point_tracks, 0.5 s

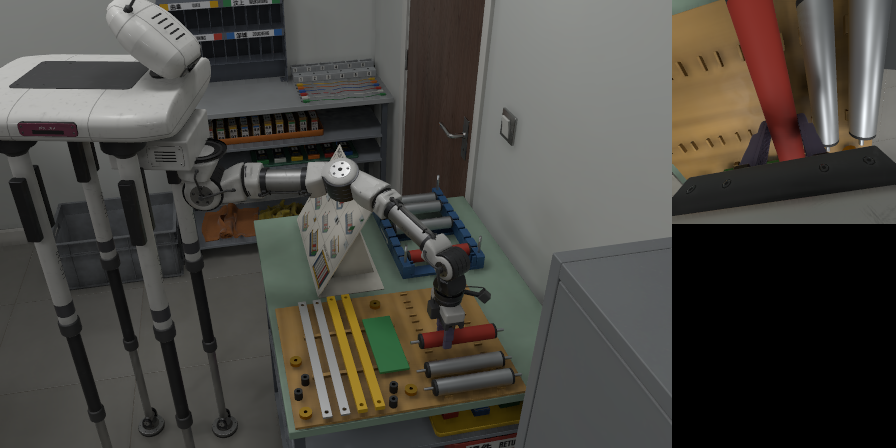R 265 278 1601, 1 84 54, 18 53 -83, 37. Base. Camera 1169, -2 -84 -54
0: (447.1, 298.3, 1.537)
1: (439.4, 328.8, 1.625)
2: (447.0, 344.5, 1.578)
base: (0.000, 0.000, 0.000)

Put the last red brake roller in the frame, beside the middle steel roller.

0: (448.1, 256.3, 1.586)
1: (441.3, 289.3, 1.670)
2: (447.3, 300.9, 1.631)
